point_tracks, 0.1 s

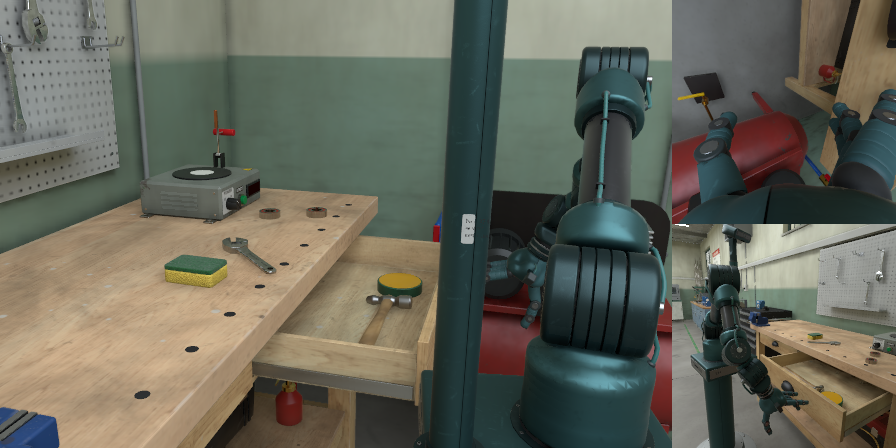R 372 182 1386, -47 80 38, -84 -54 10, 119, tips 0 -70 144, 35 102 129, 12 67 147, -12 67 147, -35 103 129. Camera 562, 1 -96 -28
0: (530.1, 262.3, 1.341)
1: (525.7, 320.3, 1.379)
2: (472.8, 286.6, 1.393)
3: (0.000, -0.070, 0.144)
4: (0.035, 0.102, 0.129)
5: (0.012, 0.067, 0.147)
6: (-0.012, 0.067, 0.147)
7: (-0.035, 0.103, 0.129)

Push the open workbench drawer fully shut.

0: (514.8, 261.7, 1.351)
1: (510.1, 319.3, 1.388)
2: (458.0, 285.3, 1.402)
3: (0.000, -0.071, 0.145)
7: (-0.035, 0.102, 0.129)
